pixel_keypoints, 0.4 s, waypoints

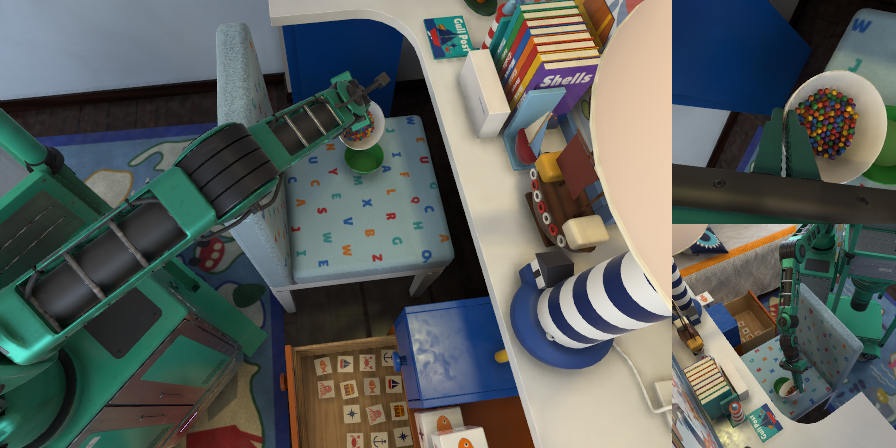R 42 -324 1140, 5 -27 96, 41 88 22, 5. Camera 1544, -1 -40 -92

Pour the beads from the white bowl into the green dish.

R515328499518307489520317490
